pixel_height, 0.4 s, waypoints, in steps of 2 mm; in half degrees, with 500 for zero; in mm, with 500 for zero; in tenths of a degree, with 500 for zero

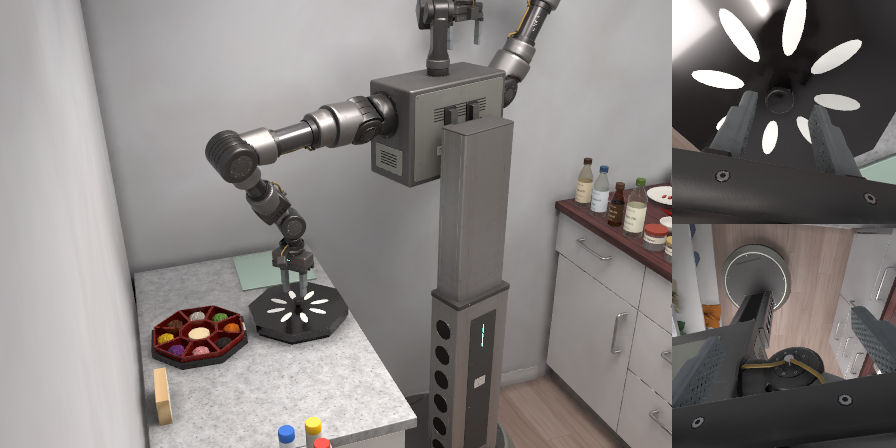R 391 398 2201, 0 100 1, 82 0 57, 110. L -150 980 1689, 0 100 0, -88 0 48, 46. Base. Camera 1936, -1 42 91, 100 3 0

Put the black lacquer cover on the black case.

R463042769 L285275503500500500500 B500500500
